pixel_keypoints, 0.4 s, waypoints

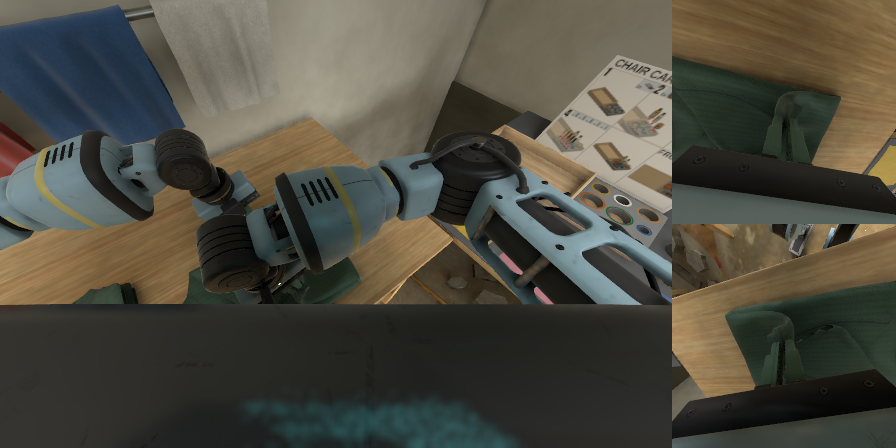R -87 123 448, 17 42 89, -79 60 -14, 6. L -202 -9 534, 17 44 88, 79 -60 15, 8. Base. Head 0 57. Camera 1352, 0 -54 -84

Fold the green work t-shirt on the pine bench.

R430569500460584499452595501 L384451500419489499411497501 B493509500
